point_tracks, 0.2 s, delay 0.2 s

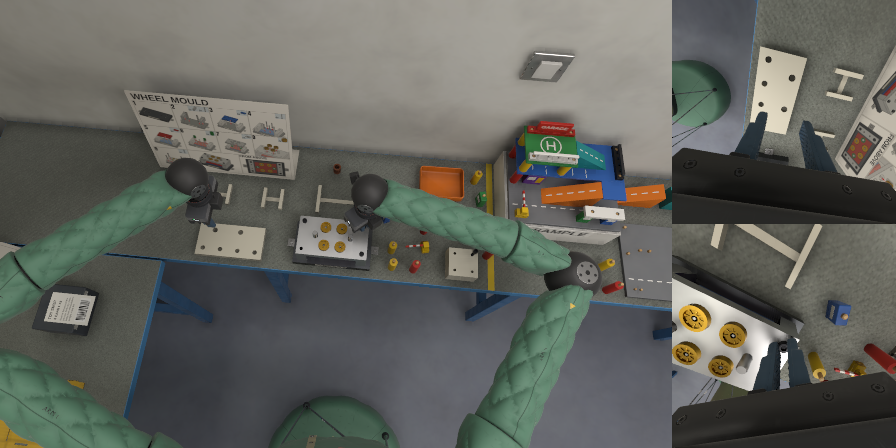R 78 2 1225, 0 35 94, 82 -53 20, 11. L -317 -24 1159, 1 35 94, 10 -93 35, 42. Base. Camera 1248, 0 -35 -94
0: (366.5, 207.0, 1.112)
1: (358.9, 226.9, 1.222)
2: (368.0, 220.9, 1.228)
10: (198.3, 194.3, 1.046)
11: (214.1, 202.6, 1.169)
12: (209.4, 224.7, 1.148)
base: (0.000, 0.000, 0.000)

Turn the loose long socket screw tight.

0: (366.6, 206.5, 1.112)
1: (360.2, 222.5, 1.225)
2: (367.3, 224.6, 1.223)
10: (198.2, 194.4, 1.046)
11: (214.1, 202.6, 1.169)
12: (209.3, 224.7, 1.148)
